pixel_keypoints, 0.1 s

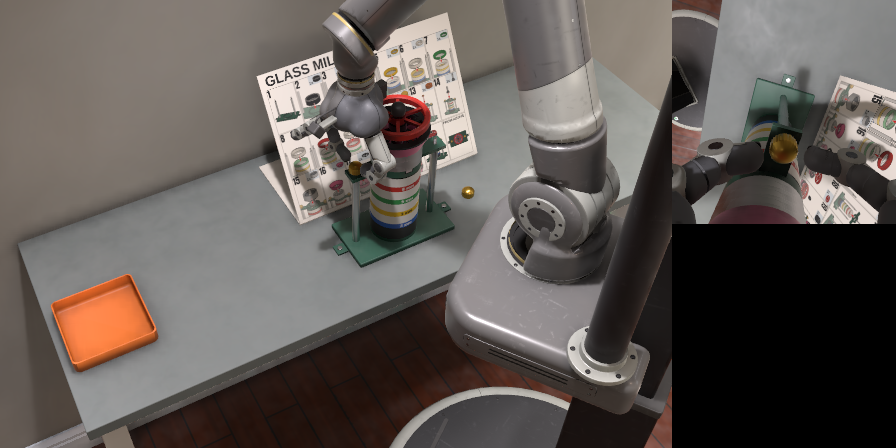R 35 -102 1509, 1 68 73, -67 -54 52, 33, tips 0 -29 158, 30 124 157, 0 27 160, -30 124 157. Base. Camera 1235, -2 -68 -73

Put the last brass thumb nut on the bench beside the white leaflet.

R519332500525418504513404497t500511500i500500500m500488500r500500500 B500500500
